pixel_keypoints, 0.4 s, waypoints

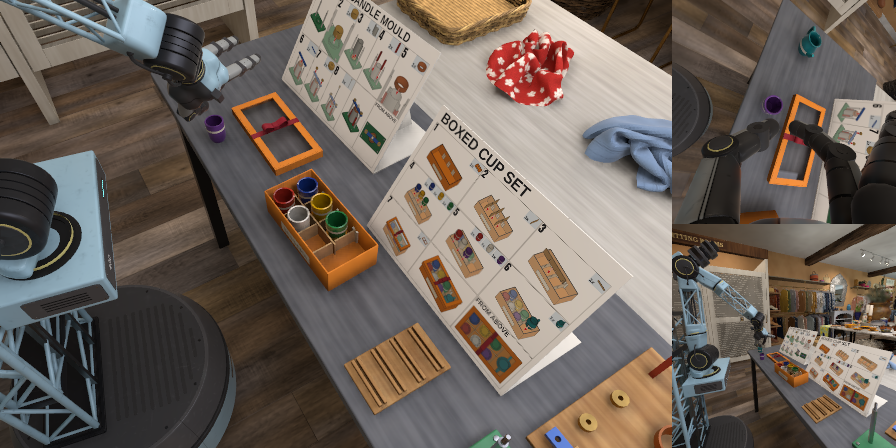R -274 -270 1083, -6 3 100, 62 -78 6, 12, tips 0 -18 175, 30 126 155, 0 17 178, -30 126 155. Base. Camera 863, 0 -61 -80

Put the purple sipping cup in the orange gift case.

R364296571361333558371323562t500500500i500500500m500501500r500499501
